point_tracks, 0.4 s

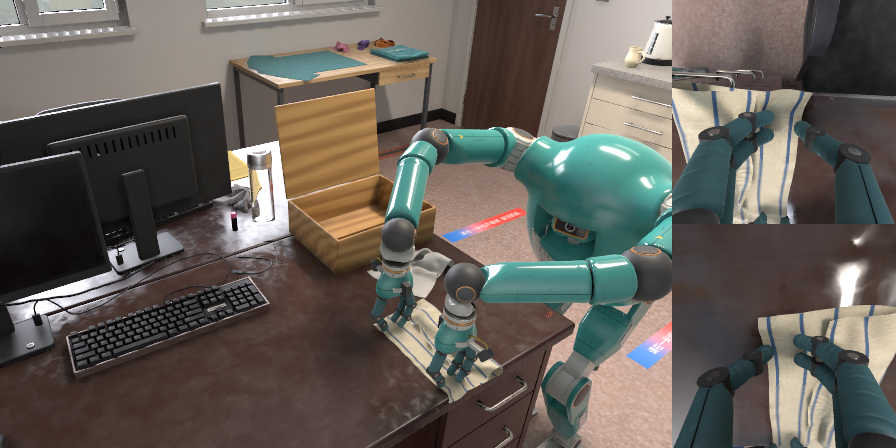R 127 224 1169, 0 86 52, 83 -29 48, 21, tips 0 -20 146, 12 18 146, -12 19 146. L 227 307 1029, -1 86 50, -83 27 -49, 21, tips 0 20 145, 12 -19 146, -12 -19 147. Base. Camera 810, 1 -86 -51
0: (393.9, 278.8, 1.107)
1: (383.5, 324.3, 1.159)
2: (397.5, 317.4, 1.179)
3: (0.000, -0.020, 0.146)
4: (0.012, 0.018, 0.146)
5: (-0.012, 0.019, 0.146)
10: (455.4, 330.4, 0.968)
11: (440.0, 379.8, 1.018)
12: (454.8, 371.2, 1.039)
13: (0.000, 0.020, 0.145)
14: (0.012, -0.019, 0.146)
15: (-0.012, -0.019, 0.147)
base: (0.000, 0.000, 0.000)

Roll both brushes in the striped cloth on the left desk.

0: (393.7, 280.2, 1.109)
1: (383.3, 325.6, 1.161)
2: (397.4, 318.6, 1.181)
4: (0.012, 0.019, 0.146)
5: (-0.012, 0.018, 0.147)
10: (455.2, 332.0, 0.970)
11: (439.7, 381.2, 1.020)
12: (454.7, 372.6, 1.041)
